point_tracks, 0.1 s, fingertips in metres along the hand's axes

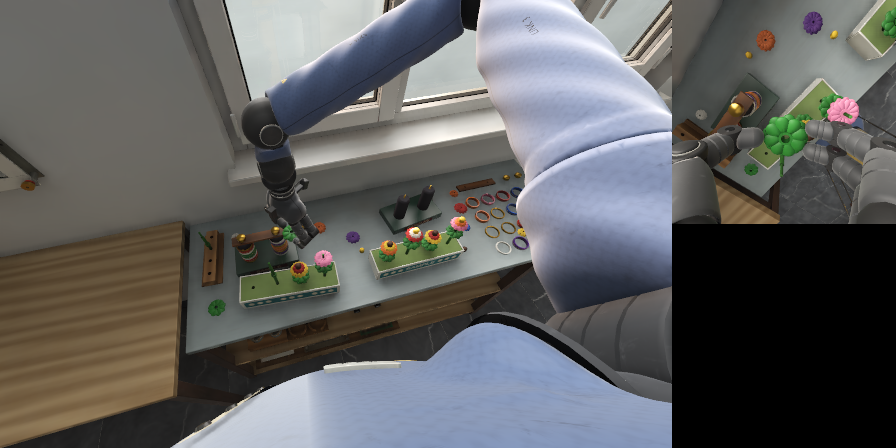R -127 24 802, -1 56 83, 77 53 -35, 47, tips 0 -35 159, 15 34 160, -15 34 160. Base. Head -15 55. Camera 1654, 0 -57 -82
0: (285.1, 205.9, 0.703)
1: (282.8, 225.3, 0.814)
2: (299.3, 237.8, 0.790)
3 thumb: (0.000, -0.035, 0.159)
4 index: (0.015, 0.034, 0.160)
5 middle: (-0.015, 0.034, 0.160)
base: (0.000, 0.000, 0.000)
head: (-0.262, 0.960)

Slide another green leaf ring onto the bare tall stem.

0: (267.7, 219.9, 0.681)
1: (269.0, 237.9, 0.792)
2: (283.0, 251.8, 0.767)
3 thumb: (0.000, -0.033, 0.159)
4 index: (0.015, 0.033, 0.159)
5 middle: (-0.015, 0.032, 0.159)
head: (-0.260, 0.959)
